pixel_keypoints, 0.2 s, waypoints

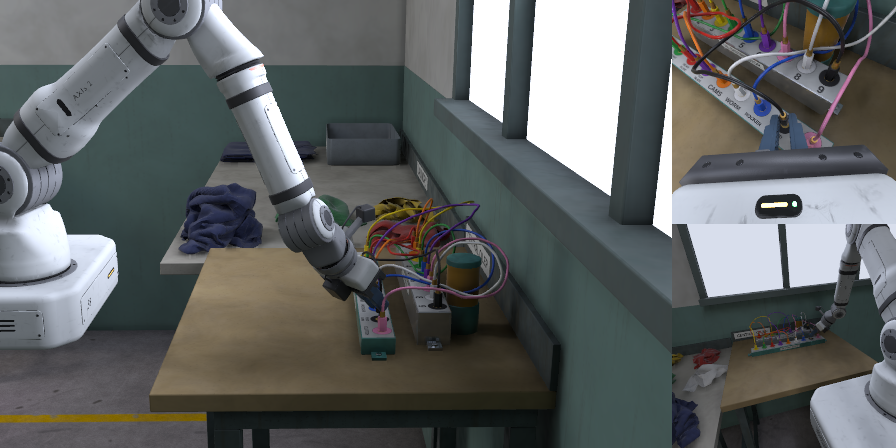R 69 132 1379, 51 58 64, 66 21 -72, 13. Camera 1420, 0 -96 -27

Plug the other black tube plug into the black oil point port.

R504562501536618498543623505
